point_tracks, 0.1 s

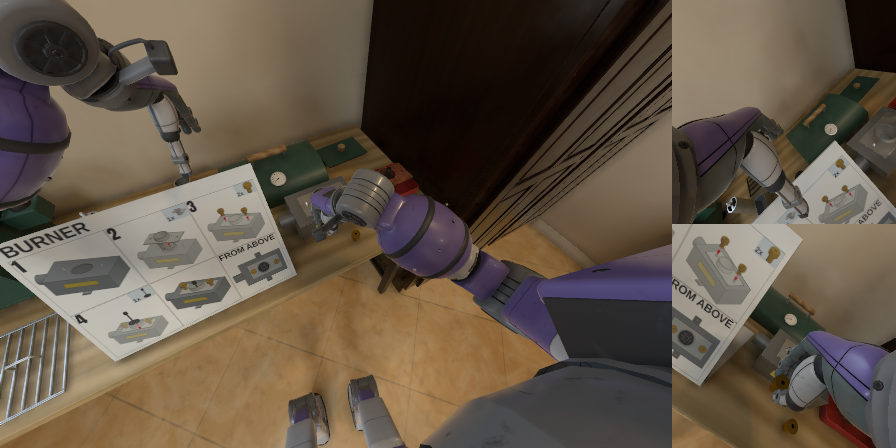R -24 4 554, 0 56 83, -52 -71 48, 17, tips 15 29 124, 25 61 126, 6 61 125, -10 42 56. L -248 -130 388, 0 56 83, 25 80 -54, 96, tips 15 12 123, 21 -106 124, 4 -106 125, -13 -107 122. Base. Head -14 56. Camera 581, 0 -56 -83
0: (323.1, 191.0, 0.455)
1: (329.0, 230.3, 0.545)
2: (321.4, 219.4, 0.563)
3: (0.015, 0.029, 0.124)
4: (0.025, 0.061, 0.126)
5: (0.006, 0.061, 0.125)
6: (-0.010, 0.042, 0.056)
10: (137.1, 65.0, 0.289)
11: (184.0, 168.7, 0.356)
12: (190.8, 125.8, 0.420)
13: (0.015, 0.012, 0.123)
14: (0.021, -0.106, 0.124)
15: (0.004, -0.106, 0.125)
16: (-0.013, -0.107, 0.122)
base: (0.000, 0.000, 0.000)
head: (-0.252, 0.974)

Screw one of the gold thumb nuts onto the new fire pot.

0: (315.6, 176.0, 0.458)
1: (321.7, 215.0, 0.553)
2: (316.3, 209.5, 0.562)
3: (0.017, 0.048, 0.118)
4: (0.022, 0.050, 0.123)
5: (0.006, 0.052, 0.121)
6: (-0.010, 0.042, 0.057)
10: (137.2, 65.1, 0.289)
11: (184.1, 168.7, 0.357)
12: (190.8, 125.8, 0.420)
